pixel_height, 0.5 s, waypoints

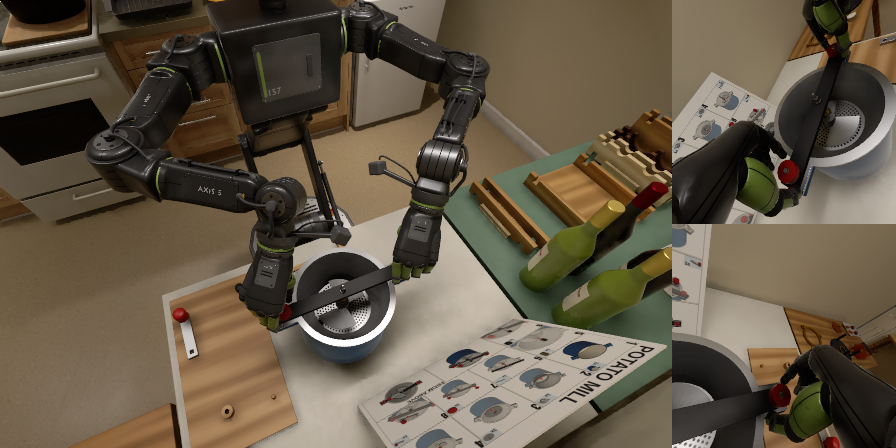R -98 584 218, 0 100 0, -29 0 -96, 25, tips 15 18 124, 16 72 125, 7 44 74, -10 40 65, -22 40 58. L 130 583 311, 0 100 0, 31 0 95, 24, tips 15 -21 124, 15 -76 126, 6 -43 74, -10 -40 66, -22 -39 59. Base. Camera 759, 0 81 58, 100 0 0

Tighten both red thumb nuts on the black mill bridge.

R281312176500400500498t499502500i500500500m500500500r500501501l500499501 L398265176500400500499t500500500i500502500m500500500r500500500l500500500 B500500500
